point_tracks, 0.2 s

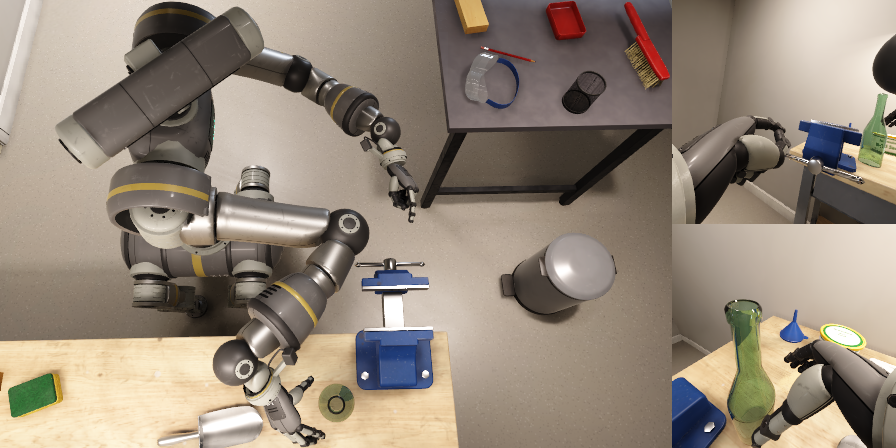R -41 344 862, 54 18 82, 19 93 -33, 81, tips 13 -10 103, 18 89 104, 3 90 105, -11 90 102, -24 88 86. L 136 -26 1080, -29 95 14, -77 -32 55, 0, tips 27 -66 79, 24 -92 102, 4 -33 53, -8 -31 49, -19 -31 46. Camera 1973, 0 -34 -94
0: (271.2, 417.7, 0.763)
1: (308.6, 379.0, 0.878)
2: (317.9, 435.9, 0.846)
3: (0.013, -0.010, 0.103)
4: (0.018, 0.089, 0.104)
5: (0.003, 0.090, 0.105)
6: (-0.011, 0.090, 0.102)
7: (-0.024, 0.088, 0.086)
10: (409.2, 162.4, 1.064)
11: (389.5, 210.5, 1.086)
12: (396.6, 213.1, 1.075)
13: (0.027, -0.066, 0.079)
14: (0.024, -0.092, 0.102)
15: (0.004, -0.033, 0.053)
16: (-0.008, -0.031, 0.049)
17: (-0.019, -0.031, 0.046)

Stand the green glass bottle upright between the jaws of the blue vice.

0: (286.6, 415.3, 0.795)
1: (320.7, 378.3, 0.910)
2: (330.1, 433.1, 0.877)
10: (409.3, 162.4, 1.064)
11: (389.5, 210.5, 1.086)
12: (396.7, 213.1, 1.075)
14: (0.025, -0.093, 0.101)
15: (0.004, -0.033, 0.054)
16: (-0.008, -0.031, 0.050)
17: (-0.018, -0.031, 0.046)
